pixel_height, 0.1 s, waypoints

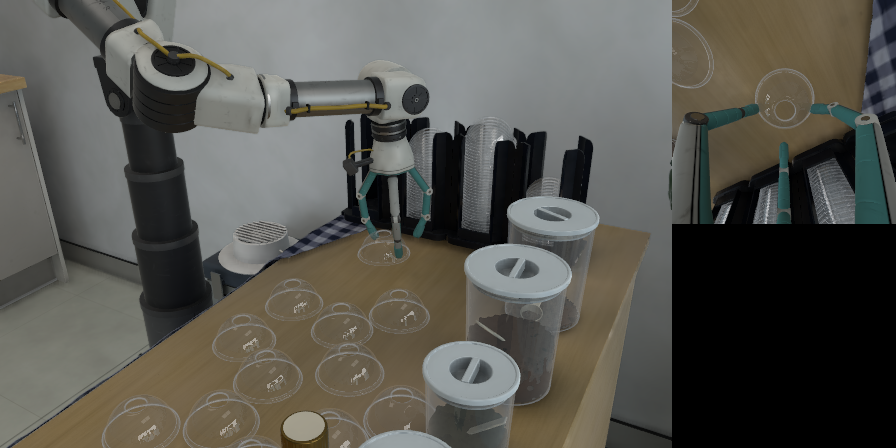R 93 532 1065, 8 100 4, 7 -5 100, 79, tips 0 -48 199, 42 26 200, -35 20 199. Base. Camera 579, -2 42 91, 100 4 0

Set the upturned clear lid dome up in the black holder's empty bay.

R390222077500501500485t500506500i493492499m500500500 B500500500
